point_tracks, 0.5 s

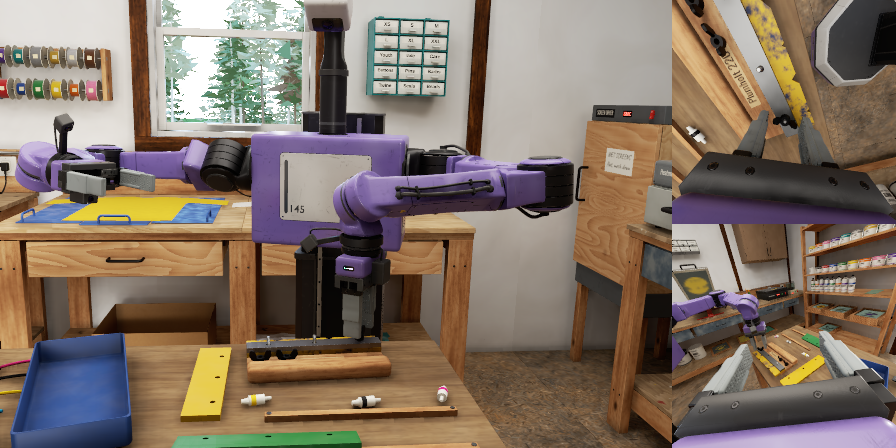R -347 -65 983, 87 18 -45, -47 12 -87, 94. L 38 166 987, -2 98 19, 43 -17 89, 43. Camera 413, 2 -98 -20
0: (73.9, 172.9, 1.037)
1: (149.3, 181.5, 1.033)
2: (95.0, 185.7, 0.933)
10: (360.2, 253.0, 0.964)
11: (365.3, 317.8, 1.015)
12: (350.1, 329.9, 0.959)

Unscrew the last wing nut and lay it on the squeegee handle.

10: (360.5, 253.1, 0.964)
11: (376.9, 325.8, 0.980)
12: (339.4, 321.5, 0.995)
